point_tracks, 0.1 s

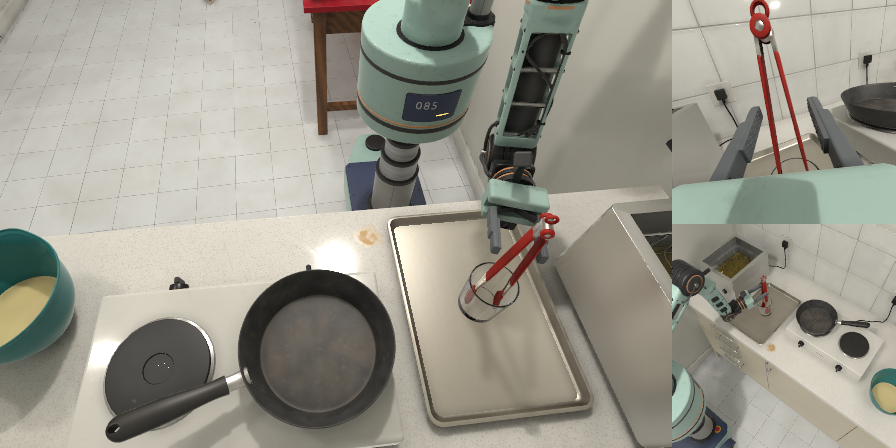R 255 42 530, -24 71 -66, -97 -21 12, 52. Camera 1580, 1 -55 -84
0: (512.1, 195.8, 0.610)
1: (545.0, 258.7, 0.526)
2: (491.7, 247.4, 0.535)

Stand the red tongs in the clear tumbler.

0: (515.7, 171.7, 0.617)
1: (559.0, 232.1, 0.532)
2: (486.0, 217.3, 0.544)
